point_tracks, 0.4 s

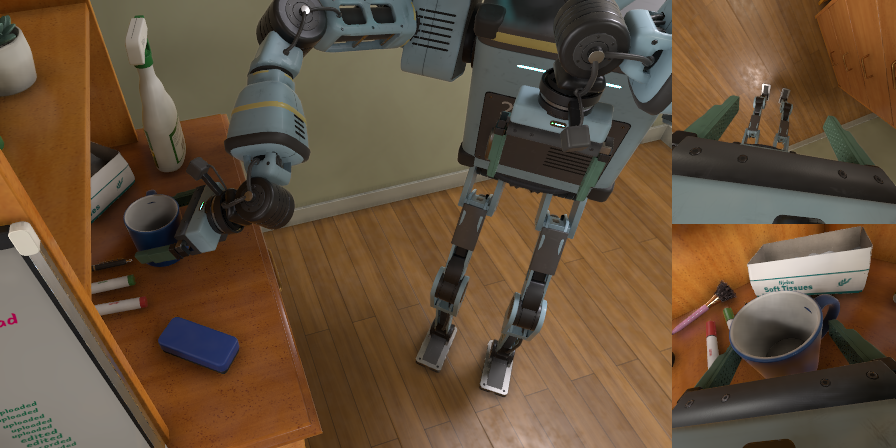R -296 8 886, -91 19 38, 13 -73 67, 110. L 276 -63 730, 0 68 73, -91 -30 28, 110. Camera 706, -1 -68 -73
0: (216.5, 213.9, 0.840)
1: (142.7, 258.1, 0.842)
2: (170.4, 200.4, 0.929)
10: (563.6, 103.2, 0.642)
11: (489.2, 164.4, 0.748)
12: (585.9, 190.2, 0.712)

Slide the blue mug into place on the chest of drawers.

0: (217.0, 214.3, 0.840)
1: (148.2, 248.2, 0.857)
2: (166.6, 209.2, 0.915)
10: (563.7, 103.3, 0.642)
11: (489.4, 164.5, 0.748)
12: (586.0, 190.3, 0.712)
